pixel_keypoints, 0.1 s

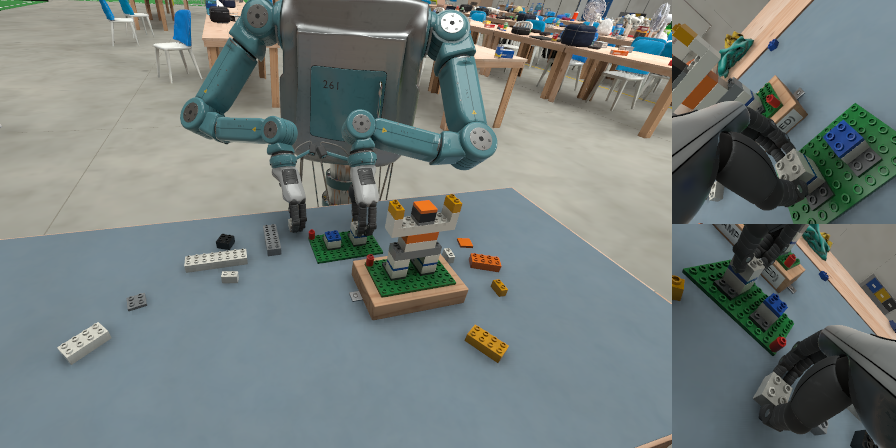R -103 -6 877, -6 82 57, 30 56 -77, 34, tips 15 22 124, 23 71 126, 6 71 125. L 55 4 814, -6 82 57, -29 -56 77, 31, tips 15 -23 124, 23 -69 126, 6 -69 125. Base. Camera 524, 6 -82 -57

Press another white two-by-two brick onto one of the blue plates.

R458433501456489497461503504t500504500i500495500m500495500 L528429495518487501527509490t500506500i500493500m500494500 B500500500
